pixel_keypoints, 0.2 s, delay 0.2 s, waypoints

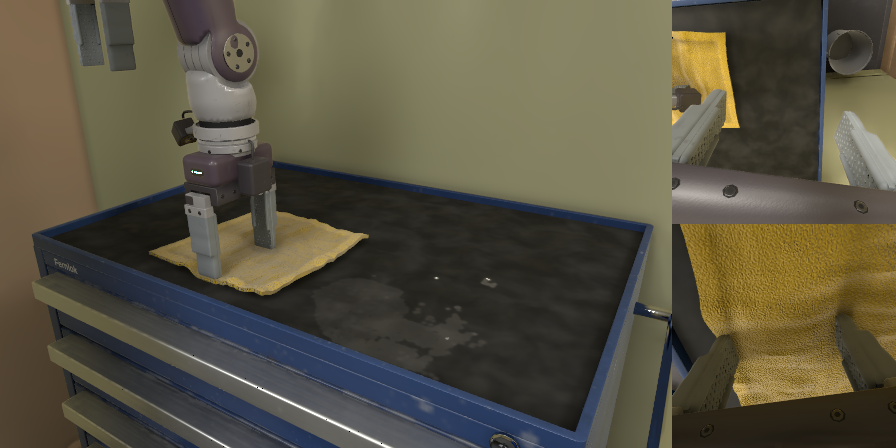R -115 32 632, 3 93 36, 55 -31 78, 84. L -285 -206 664, 1 93 36, -66 -27 70, 94. Camera 274, -1 -93 -36

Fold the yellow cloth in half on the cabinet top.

R392372501372543506428503496 L254114500
